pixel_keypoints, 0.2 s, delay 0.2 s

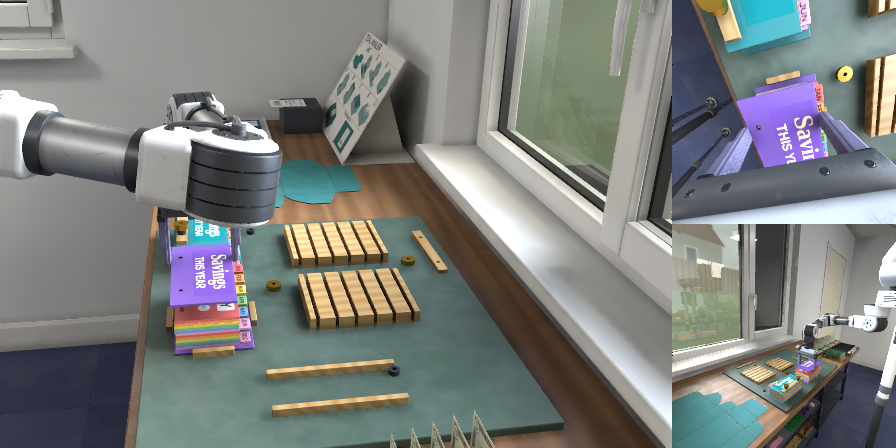R -212 47 1176, -2 92 40, 99 -5 16, 93. Base. Camera 627, 2 -92 -40

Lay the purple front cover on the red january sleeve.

R362446504333555504398549503
